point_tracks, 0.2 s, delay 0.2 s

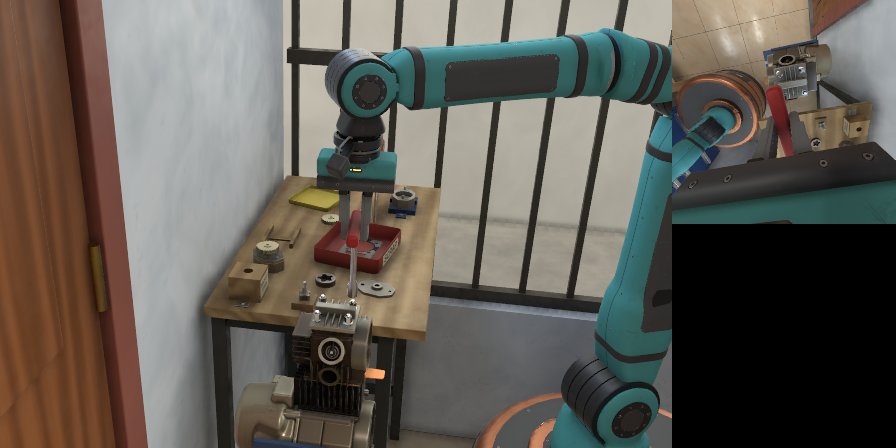R 28 10 1111, -2 91 42, -99 -7 10, 18. Base. Camera 712, 3 -91 -42
0: (356.6, 154.0, 1.061)
1: (366.3, 230.9, 1.110)
2: (341.2, 229.1, 1.113)
base: (0.000, 0.000, 0.000)

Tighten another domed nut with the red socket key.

0: (345.1, 155.2, 1.049)
1: (346.9, 229.9, 1.107)
2: (337.8, 234.1, 1.093)
